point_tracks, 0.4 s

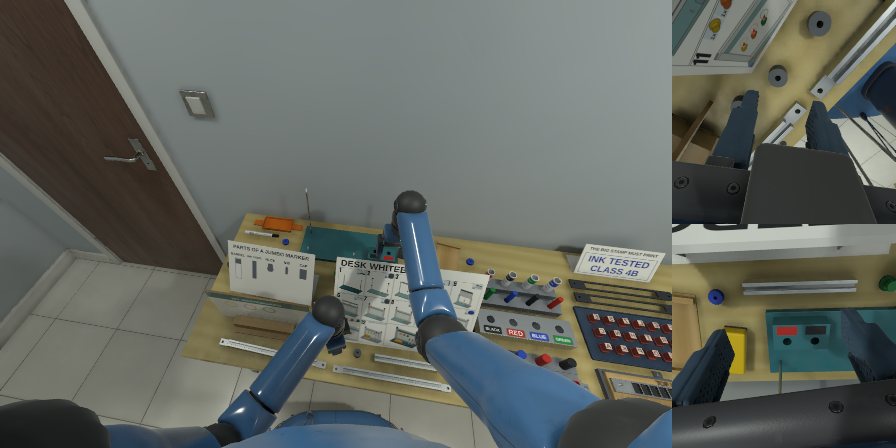R 185 92 890, 0 62 78, -100 0 0, 94. L -5 342 829, 5 63 78, 28 74 -61, 44. Base. Head 0 52. Camera 961, 0 -62 -78
0: (401.5, 229.2, 0.796)
1: (412.8, 252.6, 0.890)
2: (376.2, 252.6, 0.890)
10: (330.4, 326.6, 0.736)
11: (336.3, 352.2, 0.809)
12: (330.1, 330.2, 0.849)
base: (0.000, 0.000, 0.000)
head: (-0.002, 0.900)

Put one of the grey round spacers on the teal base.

10: (333.4, 325.5, 0.742)
11: (337.5, 350.4, 0.817)
12: (329.6, 329.1, 0.855)
head: (0.000, 0.902)
